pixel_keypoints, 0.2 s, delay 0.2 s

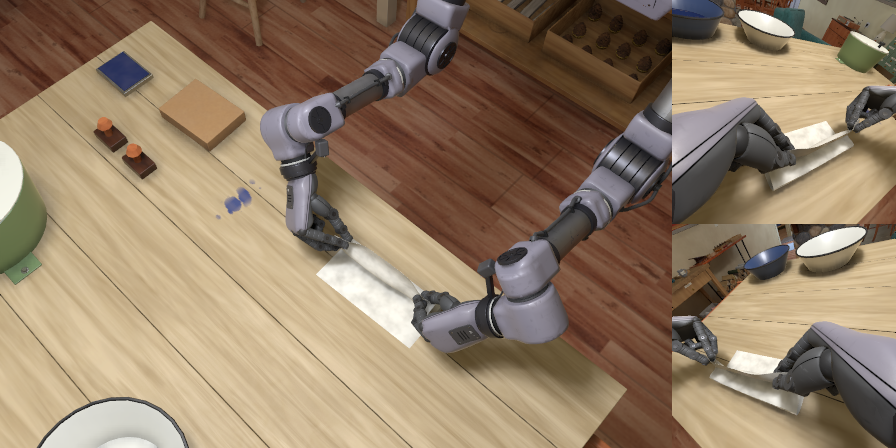R 11 30 1200, 74 55 38, -53 83 -16, 0, tips 15 38 126, 21 51 126, 5 49 127, -12 41 59, -27 39 54. L 145 129 1135, -27 -28 92, 77 -64 3, 0, tips 16 -37 126, 21 -51 126, 5 -49 126, -12 -42 59, -27 -39 54. Base. Camera 1120, -3 -52 -86

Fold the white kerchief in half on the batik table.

R480416501526482502520494498t500510497i500496499m500495497r500500500l500500500 L645600501608571502598581498t500490497i500506498m500504498r500501501l500500500 B500500500
